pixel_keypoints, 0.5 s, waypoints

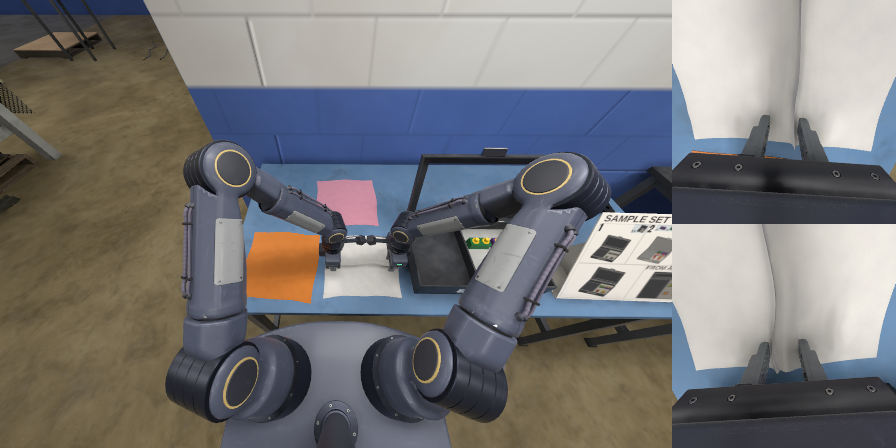R 193 139 797, 0 58 81, 0 -81 58, 35. L -9 138 797, 0 58 81, 0 81 -58, 34. Base. Head 0 54. Camera 743, 0 -58 -81

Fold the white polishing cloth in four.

R560532503554565507552548499 L496531503496565507496548499 B500500500 E499500
